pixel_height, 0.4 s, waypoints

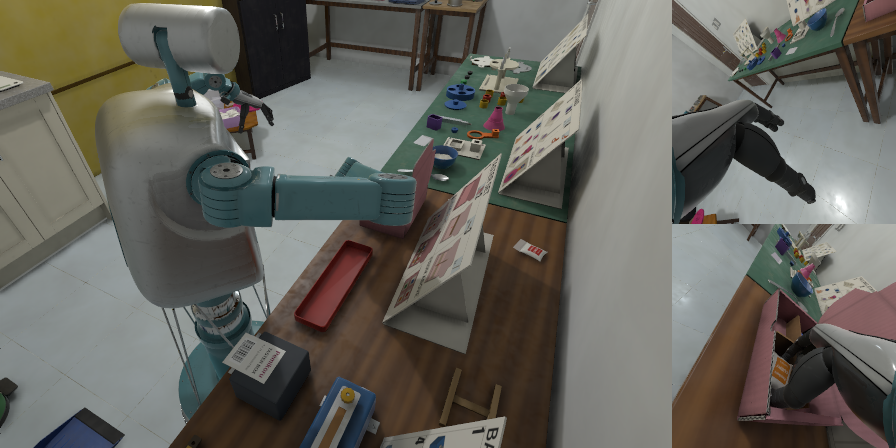R 115 746 927, 10 99 -3, 76 -6 65, 34, tips 15 13 124, 15 80 125, 6 44 74. L -306 633 1297, 0 100 0, -87 0 -50, 96, tips 15 12 123, 21 -106 124, 4 -106 125. Base. Camera 772, -2 65 76, 100 2 0

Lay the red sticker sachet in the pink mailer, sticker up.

R378201063500500500501t500500500i500500500m501500499
